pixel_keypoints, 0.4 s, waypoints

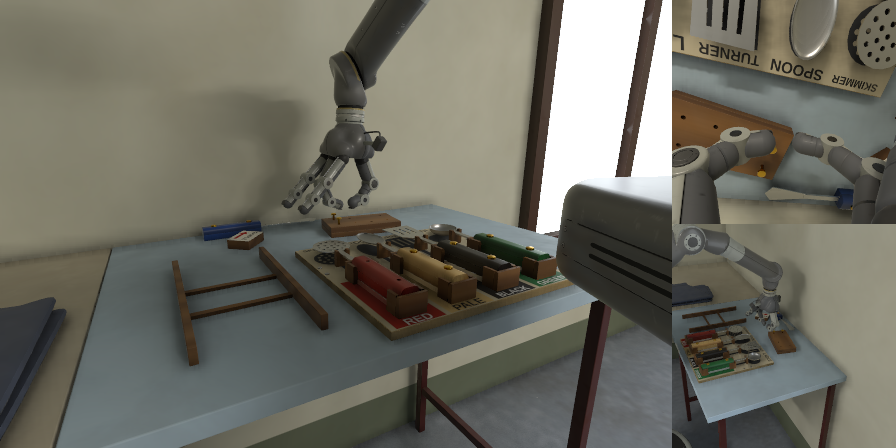R 20 -36 815, -5 98 20, -81 8 -58, 16, tips 0 -21 158, 30 122 159, 0 19 160, -30 124 157. Camera 248, -2 -97 -26

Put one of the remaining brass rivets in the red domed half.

R499393586504470586490471584t500500500i500503497m500500500r500500500
